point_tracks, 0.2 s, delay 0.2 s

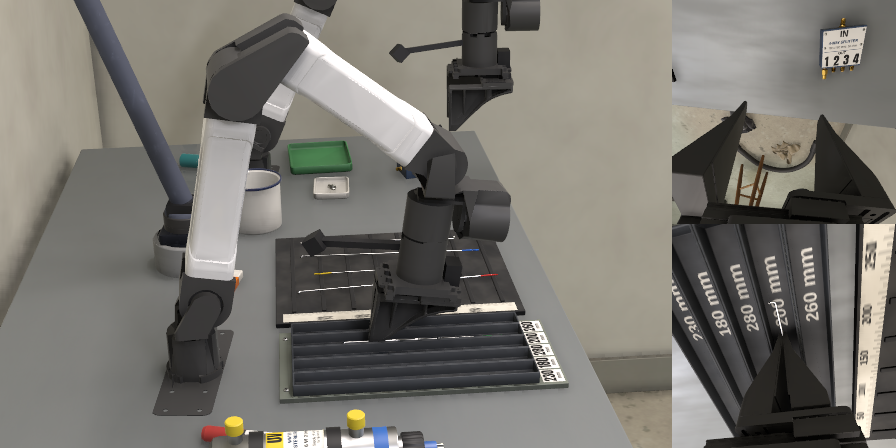R 48 141 1399, -11 91 39, -6 -40 92, 1. L 192 -177 1855, 3 93 37, 5 -37 93, 75. Camera 1570, -3 -91 -41
0: (385.5, 248.9, 1.352)
1: (373.8, 339.9, 1.390)
2: (372.4, 331.7, 1.409)
10: (451.1, 44.8, 1.811)
11: (449.7, 108.5, 1.899)
12: (452.0, 124.6, 1.811)

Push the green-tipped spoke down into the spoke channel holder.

0: (385.5, 249.0, 1.352)
1: (374.2, 342.2, 1.384)
2: (372.1, 330.8, 1.411)
10: (451.1, 44.8, 1.811)
11: (449.7, 108.5, 1.899)
12: (452.0, 124.7, 1.811)
